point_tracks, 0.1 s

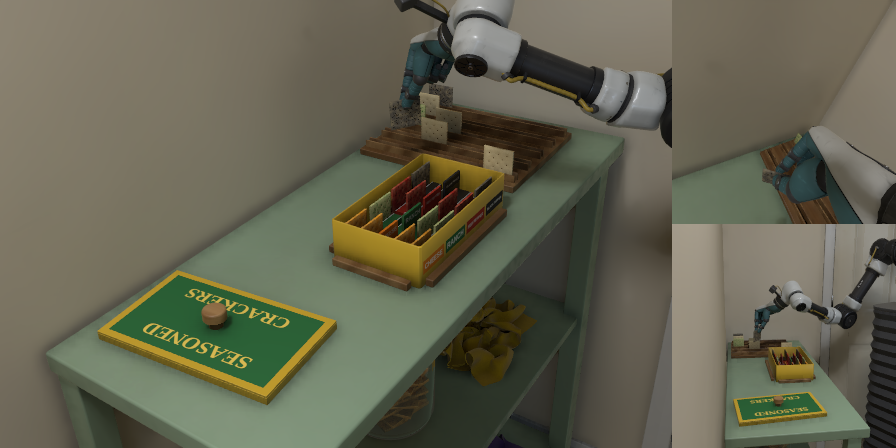R 110 -198 1225, -33 79 52, -9 -57 81, 0, tips 15 36 125, 17 51 125, 7 45 63, -10 42 56, -22 42 51. Base. Camera 589, -5 -86 -50
0: (436.0, 25.6, 1.163)
1: (406.6, 99.0, 1.217)
2: (404.6, 93.4, 1.233)
3: (0.015, 0.036, 0.125)
4: (0.017, 0.051, 0.125)
5: (0.007, 0.045, 0.063)
6: (-0.010, 0.042, 0.056)
7: (-0.022, 0.042, 0.051)
base: (0.000, 0.000, 0.000)

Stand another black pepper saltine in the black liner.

0: (441.9, 27.7, 1.148)
1: (414.7, 104.2, 1.196)
2: (410.2, 98.7, 1.212)
3: (0.016, 0.050, 0.120)
4: (0.018, 0.044, 0.122)
5: (0.007, 0.044, 0.064)
7: (-0.021, 0.041, 0.052)
